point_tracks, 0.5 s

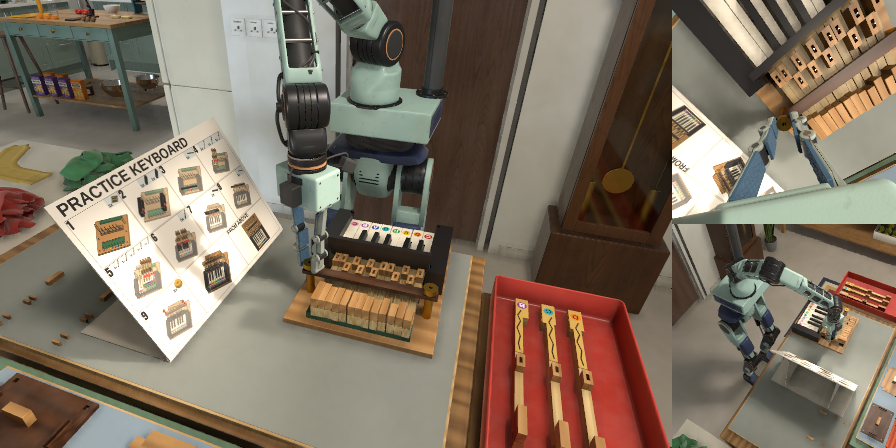R -48 62 791, -1 86 51, 76 34 -56, 24. Base. Camera 579, 0 -84 -54
0: (307.5, 199.0, 0.729)
1: (300.8, 252.0, 0.803)
2: (317.8, 261.0, 0.778)
base: (0.000, 0.000, 0.000)

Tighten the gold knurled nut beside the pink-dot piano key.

0: (307.4, 199.0, 0.729)
1: (305.1, 252.4, 0.802)
2: (313.4, 260.7, 0.779)
